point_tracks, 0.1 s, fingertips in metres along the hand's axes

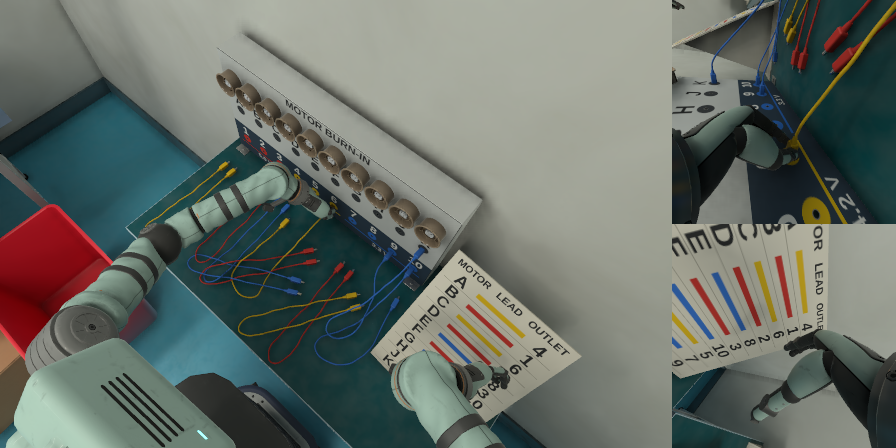R 249 304 743, 32 78 54, 79 -54 30, 81, tips 13 -10 103, 18 89 104, 3 90 105. L -20 -40 1151, 34 -3 94, -77 -58 26, 0, tips 13 -31 104, 13 -50 105, 5 -38 53. Base. Camera 1075, 4 -45 -89
0: (468.1, 356.2, 0.679)
1: (458.5, 418.2, 0.728)
2: (498.3, 379.8, 0.759)
3 thumb: (0.013, -0.010, 0.103)
4 index: (0.018, 0.089, 0.104)
5 middle: (0.003, 0.090, 0.105)
10: (310.0, 207.9, 1.038)
11: (324.6, 206.0, 1.154)
12: (330.4, 210.3, 1.148)
13 thumb: (0.013, -0.031, 0.104)
14 index: (0.013, -0.050, 0.105)
15 middle: (0.005, -0.038, 0.053)
base: (0.000, 0.000, 0.000)

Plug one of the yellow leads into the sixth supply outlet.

0: (467.9, 356.0, 0.679)
1: (458.4, 418.0, 0.728)
2: (498.2, 379.6, 0.759)
10: (309.7, 207.9, 1.038)
11: (324.3, 206.0, 1.153)
12: (330.0, 210.3, 1.148)
13 thumb: (0.013, -0.030, 0.104)
14 index: (0.013, -0.051, 0.105)
